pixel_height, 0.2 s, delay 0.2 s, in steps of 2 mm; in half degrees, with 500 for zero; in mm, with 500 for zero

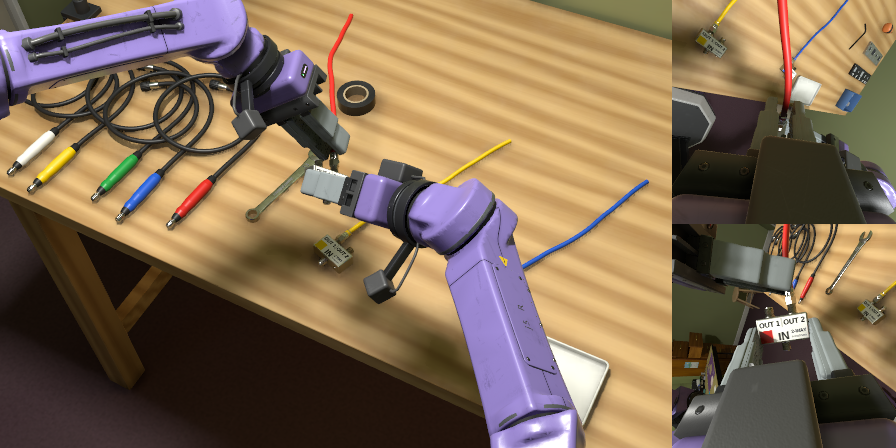R -67 811 680, -67 41 61, 66 71 25, 54. L -70 801 743, 54 84 -8, 82 -54 -19, 16. Camera 1865, -6 79 61, 100 8 0

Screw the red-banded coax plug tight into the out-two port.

R333188527500500500490 L332150530502482552500
